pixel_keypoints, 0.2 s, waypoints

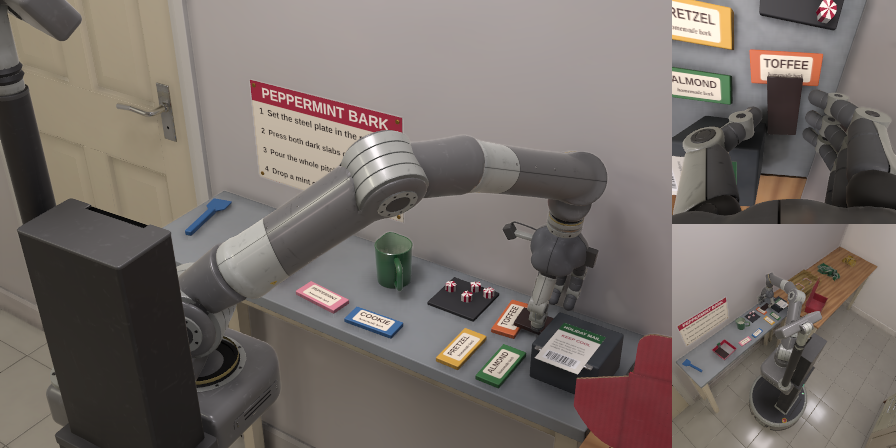R 385 151 1656, -3 82 58, 51 -48 71, 60, tips 0 -42 176, 30 40 178, 0 40 178, -30 41 178. Camera 1049, -5 -86 -51

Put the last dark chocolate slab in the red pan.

R719555505700652504716614506t500500500i500500500m500500500r500500500
